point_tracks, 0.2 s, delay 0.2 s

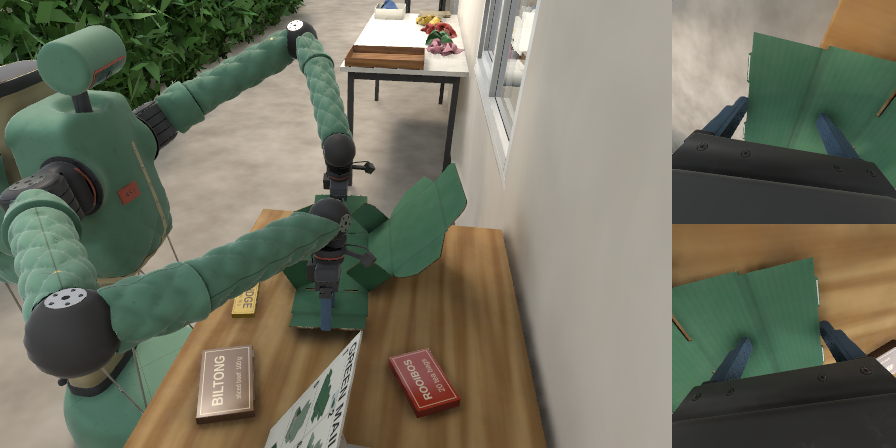R -17 190 1055, -2 96 28, -7 28 -96, 95. L 12 -55 1445, 2 66 75, -6 75 -66, 96. Base. Camera 753, 0 -85 -53
0: (327.9, 259.2, 1.021)
1: (329.2, 300.2, 1.110)
2: (324.8, 324.5, 1.000)
10: (338.5, 174.1, 1.356)
11: (337.9, 218.9, 1.407)
12: (340.0, 190.3, 1.484)
base: (0.000, 0.000, 0.000)

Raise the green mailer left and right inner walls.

0: (325.7, 275.3, 0.995)
1: (328.6, 302.6, 1.108)
2: (323.7, 341.5, 1.000)
10: (338.9, 171.2, 1.397)
11: (337.9, 217.5, 1.419)
12: (340.0, 196.6, 1.513)
